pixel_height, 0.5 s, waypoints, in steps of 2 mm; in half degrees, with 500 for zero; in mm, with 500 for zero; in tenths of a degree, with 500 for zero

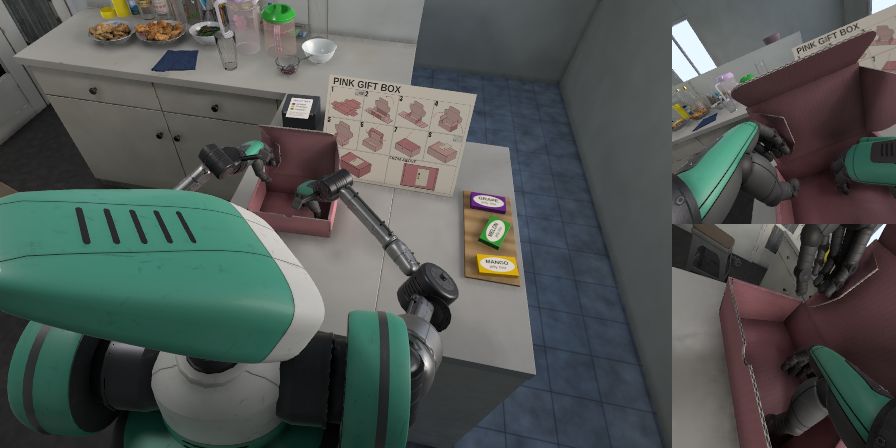R -59 855 761, 0 100 1, -59 -1 81, 68, tips 15 4 124, 21 87 126, 4 87 125, -13 90 122, -27 91 108. L -165 740 811, 33 92 20, -7 24 -97, 38, tips 15 -19 124, 21 -71 125, 4 -74 125, -13 -75 122, -27 -77 109. Base. Camera 1672, 2 76 64, 100 -2 0

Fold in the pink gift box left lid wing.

R307199435500500500498t500501500i500501500m500501500r500499500l500499501 L241177465489504508512t500505500i501490501m500494500r500495500l500495500 B500500500
